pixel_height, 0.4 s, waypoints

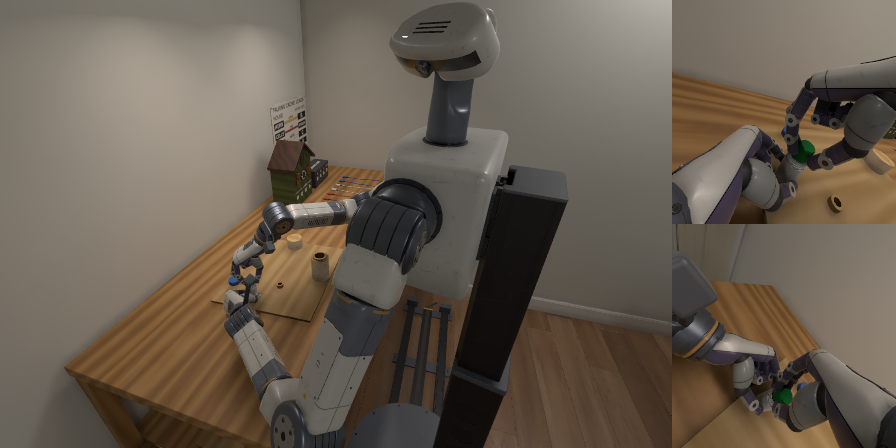R -264 622 755, 2 100 1, -100 2 -9, 16, tips 14 31 124, 24 58 124, 7 65 125, -10 43 55, -22 41 50. L -268 676 754, 29 50 82, 94 -1 -33, 14, tips 15 -27 124, 15 -67 125, 7 -45 63, -10 -42 57, -22 -42 51. Base. Camera 711, -1 50 87, 100 1 0

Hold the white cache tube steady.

R250280088500500500536t501484500i500524500m499516500r500497505l500498506 L251293036500500500486t502478493i503523492m500500500r499500500l500500500 B500500500
